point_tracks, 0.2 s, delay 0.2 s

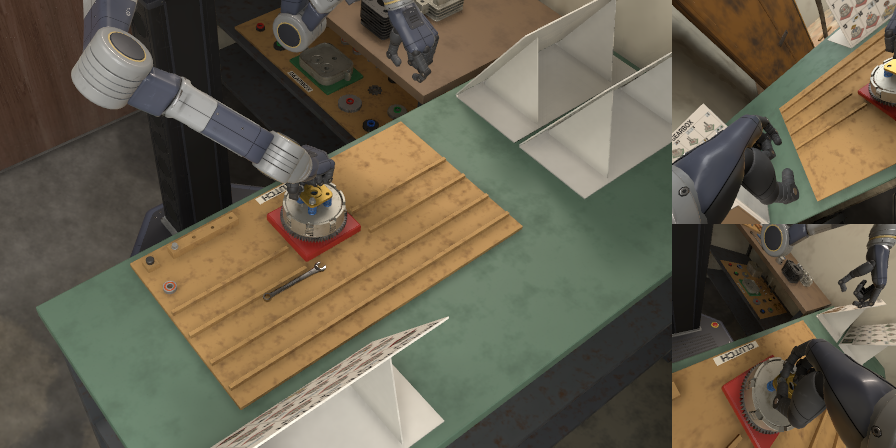R -63 -65 1618, -2 62 78, 43 -70 57, 0, tips 18 35 106, 20 56 108, 7 43 70, -10 40 62, -21 40 56. L 141 -302 1706, -3 65 76, -62 -61 50, 24, tips 16 -20 106, 16 -74 108, 6 -44 74, -10 -40 66, -22 -39 59. Base. Camera 1303, 3 -65 -76
0: (301.6, 145.2, 1.525)
1: (299.7, 192.6, 1.613)
2: (304.5, 185.5, 1.624)
3: (0.018, 0.035, 0.106)
4: (0.020, 0.056, 0.108)
5: (0.007, 0.043, 0.070)
6: (-0.010, 0.040, 0.062)
7: (-0.021, 0.040, 0.056)
10: (411.5, 23.0, 1.614)
11: (398.2, 66.8, 1.716)
12: (412.6, 78.3, 1.695)
13: (0.016, -0.020, 0.106)
14: (0.016, -0.074, 0.108)
15: (0.006, -0.044, 0.074)
16: (-0.010, -0.040, 0.066)
17: (-0.022, -0.039, 0.059)
base: (0.000, 0.000, 0.000)

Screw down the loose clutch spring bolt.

0: (299.6, 145.7, 1.524)
1: (296.6, 191.9, 1.614)
2: (305.7, 187.8, 1.621)
3: (0.019, 0.041, 0.102)
4: (0.021, 0.046, 0.103)
5: (0.007, 0.043, 0.065)
6: (-0.010, 0.040, 0.058)
7: (-0.021, 0.040, 0.053)
10: (411.4, 23.0, 1.614)
11: (398.1, 66.7, 1.716)
12: (412.6, 78.3, 1.694)
16: (-0.010, -0.041, 0.066)
17: (-0.021, -0.039, 0.060)
